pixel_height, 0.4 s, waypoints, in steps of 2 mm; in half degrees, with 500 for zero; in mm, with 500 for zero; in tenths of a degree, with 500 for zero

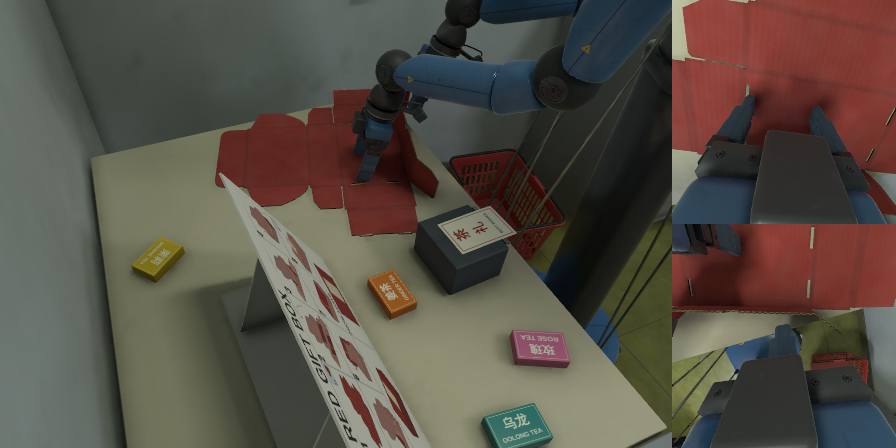R 182 665 1024, -34 93 -10, -27 1 96, 0. L 58 719 885, -24 97 -1, -5 0 100, 80. Base. Camera 1537, 0 72 70, 100 0 0

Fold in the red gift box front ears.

R416093441495566500529 L368146432500499501501 B500500500
